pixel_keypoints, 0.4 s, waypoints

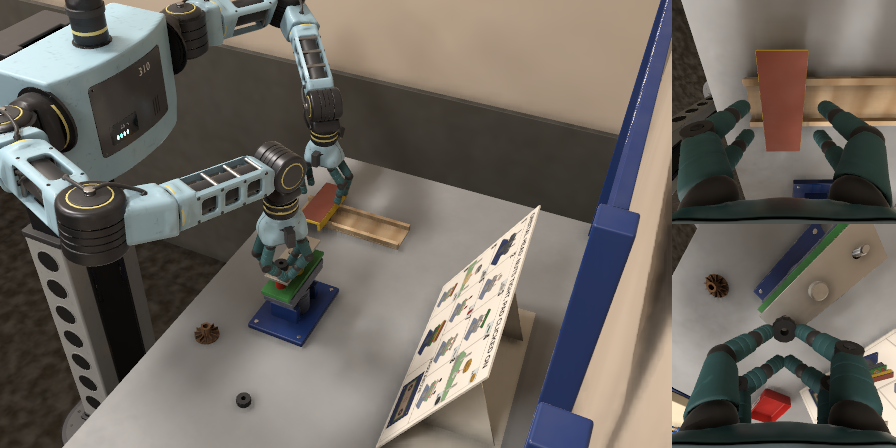R -93 80 1267, -1 77 63, 93 -23 29, 19, tips 19 -17 131, 19 19 131, -19 6 127, -19 -6 127. L -27 -79 1621, -1 78 63, 90 28 -34, 70, tips 19 43 131, 19 -43 131, -19 -43 131, -19 43 131. Base. Camera 1035, 1 -78 -63

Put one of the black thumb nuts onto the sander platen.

R444486506440567506453562503t500511496i500482494m500496498r500504498 L487381500506456499469439501i500500500m500499500r500501500 B500500500
